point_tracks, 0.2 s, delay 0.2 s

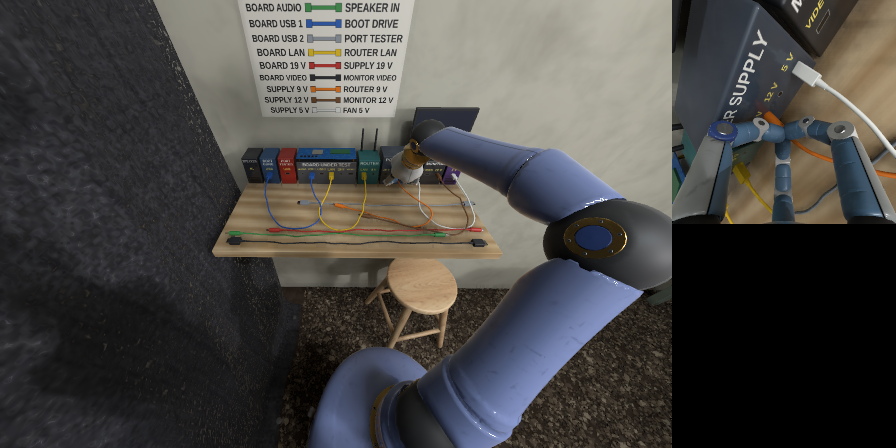R 198 -145 724, 1 14 99, 0 99 -14, 0, tips 0 -7 131, 7 3 134, -8 3 134. Base. Head 0 44. Camera 440, 0 -72 -69
0: (407.8, 162.8, 0.606)
1: (396.2, 175.1, 0.726)
2: (396.4, 181.0, 0.723)
3: (0.000, -0.007, 0.131)
4: (0.007, 0.003, 0.134)
5: (-0.008, 0.003, 0.134)
base: (0.000, 0.000, 0.000)
head: (-0.001, 0.767)

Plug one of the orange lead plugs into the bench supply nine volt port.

0: (409.9, 158.9, 0.586)
1: (397.4, 170.4, 0.707)
2: (397.9, 180.0, 0.703)
3: (0.000, -0.014, 0.132)
4: (0.013, 0.007, 0.132)
5: (-0.012, 0.007, 0.132)
